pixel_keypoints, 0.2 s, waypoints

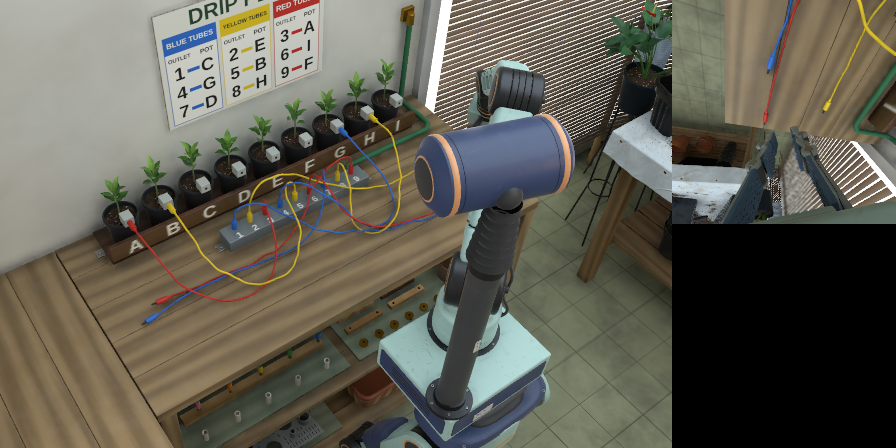R 396 -212 2022, 13 40 91, -90 -33 28, 26. Base. Camera 1486, 4 -68 -73

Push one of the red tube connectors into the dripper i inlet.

R661353514668394511652385513 B500500500
